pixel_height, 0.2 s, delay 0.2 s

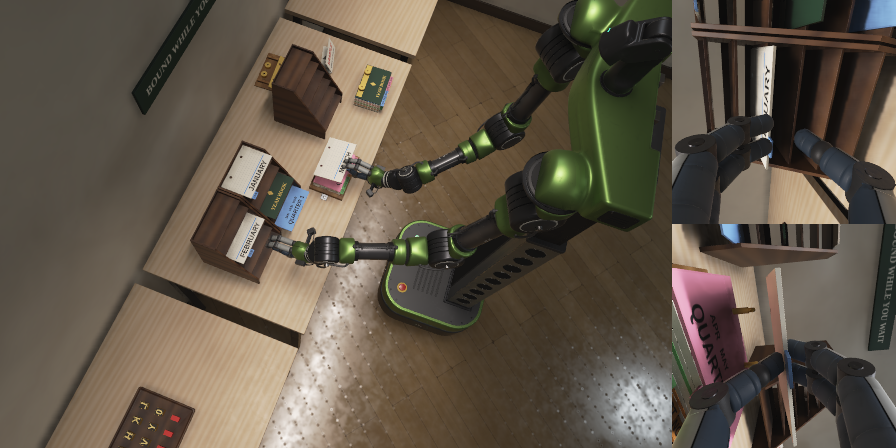R 160 1614 823, -93 0 36, 0 -100 0, 0, tips 0 -6 144, 12 8 146, -12 8 146. L -84 1553 497, -85 42 32, 40 91 -15, 18, tips 0 18 145, 12 -17 146, -12 -17 146. Base. Camera 1723, 7 94 35, 100 -7 0

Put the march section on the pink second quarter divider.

R346167108500500500501t500520489i500481491m500482491 L273245171500500500501t500500500i500500500m500500500 B500500500
